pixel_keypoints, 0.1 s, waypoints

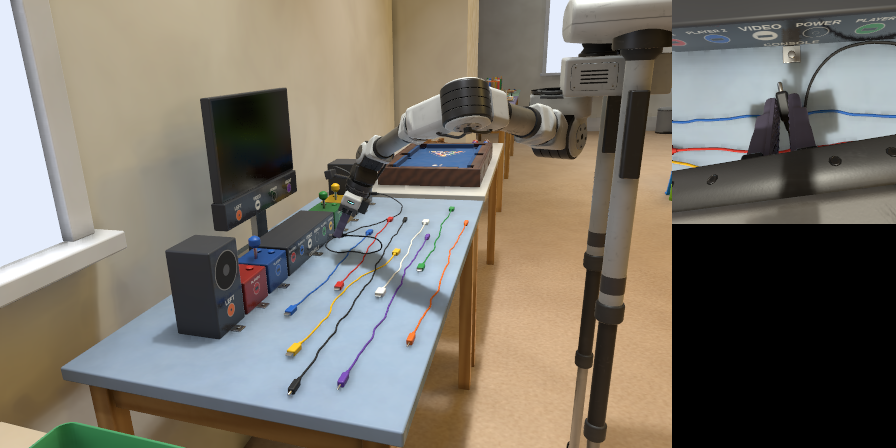R 8 21 1398, -37 86 35, 17 -31 94, 11. Base. Camera 500, -6 -96 -29

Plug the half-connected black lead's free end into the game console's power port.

R516457517499516525501512517 B500501500
